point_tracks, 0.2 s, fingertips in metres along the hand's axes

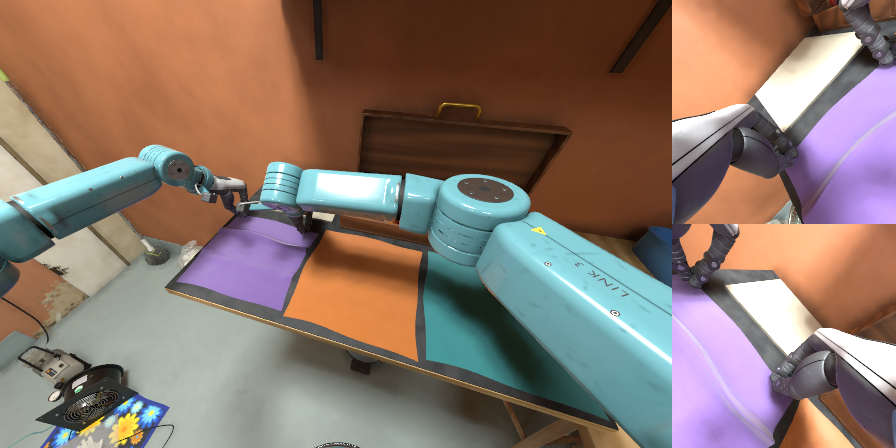R -87 12 583, 0 73 68, 15 -67 73, 0, tips 13 42 124, 22 50 126, 4 51 125. L -267 -30 628, 0 73 68, -42 62 -66, 0, tips 12 -45 122, 23 -50 125, 3 -56 126. Base. Head -3 43. Camera 426, 0 -73 -68
0: (296.3, 188.9, 0.502)
1: (300.6, 230.2, 0.576)
2: (302.5, 224.9, 0.591)
3 thumb: (0.013, 0.042, 0.124)
4 index: (0.022, 0.050, 0.126)
5 middle: (0.004, 0.051, 0.125)
10: (225.7, 174.5, 0.546)
11: (237.5, 214.3, 0.622)
12: (242.4, 210.1, 0.635)
13 thumb: (0.012, -0.045, 0.122)
14 index: (0.023, -0.050, 0.125)
15 middle: (0.003, -0.056, 0.126)
base: (0.000, 0.000, 0.000)
head: (-0.051, 0.750)

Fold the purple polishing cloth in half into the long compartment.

0: (296.5, 191.4, 0.506)
1: (300.8, 231.9, 0.580)
2: (302.7, 226.6, 0.595)
3 thumb: (0.014, 0.044, 0.124)
4 index: (0.022, 0.051, 0.126)
5 middle: (0.004, 0.050, 0.125)
10: (226.5, 176.8, 0.550)
11: (238.1, 215.9, 0.626)
12: (243.1, 211.6, 0.639)
13 thumb: (0.014, -0.046, 0.122)
15 middle: (0.003, -0.055, 0.125)
head: (-0.051, 0.747)
